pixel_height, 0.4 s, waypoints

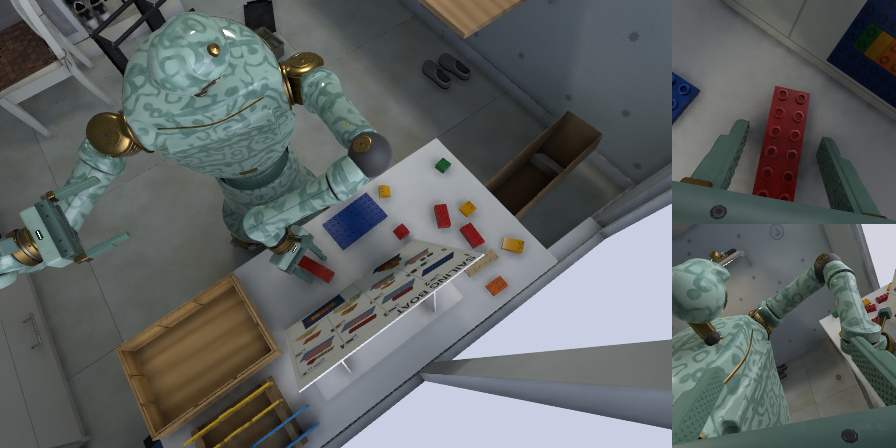R -469 587 277, 83 11 54, 50 27 -82, 110. L -118 919 246, 50 82 -29, -51 1 -86, 60. Base. Camera 942, -6 93 37, 100 7 0

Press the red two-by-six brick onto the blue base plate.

R106208355500500500500 L314267023500500501463
